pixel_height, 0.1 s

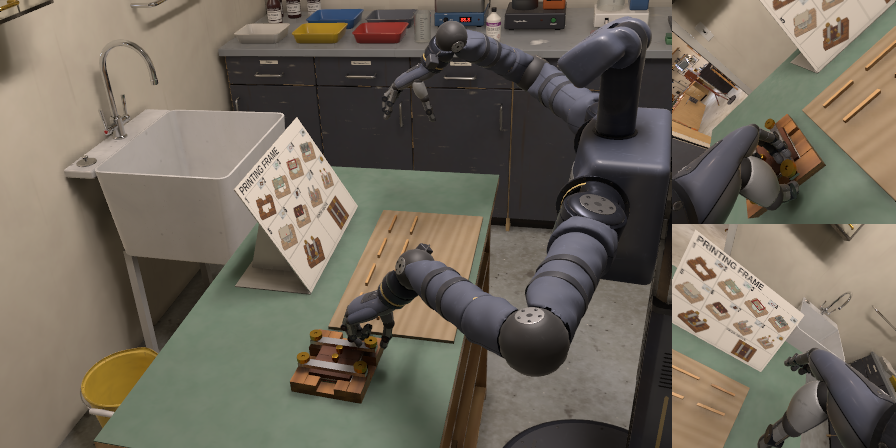R 126 673 1694, 0 100 0, -93 0 37, 96, tips 15 -12 123, 21 106 124, 4 106 125, -13 107 122, -28 104 102. L -6 908 1122, 1 100 0, 92 -1 -40, 33, tips 15 -22 125, 24 -71 125, 6 -71 126, -10 -40 66, -22 -39 60. Base. Camera 966, -4 50 87, 100 8 0

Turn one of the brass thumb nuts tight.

R408115293 L370339058500454501501t500501500i500500500m500499500r500500499l500500500 B500500500
